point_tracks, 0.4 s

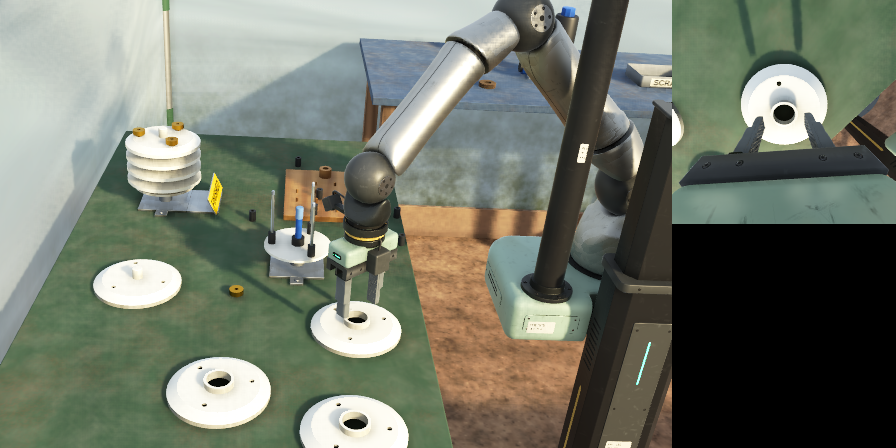R 36 127 1292, -6 88 47, 74 -27 61, 58. Base. Camera 774, 6 -88 -47
0: (363.3, 236.7, 1.236)
1: (339.7, 309.2, 1.268)
2: (374.3, 293.2, 1.316)
base: (0.000, 0.000, 0.000)

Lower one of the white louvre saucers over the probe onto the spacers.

0: (362.3, 250.1, 1.247)
1: (339.0, 321.6, 1.280)
2: (373.3, 305.3, 1.328)
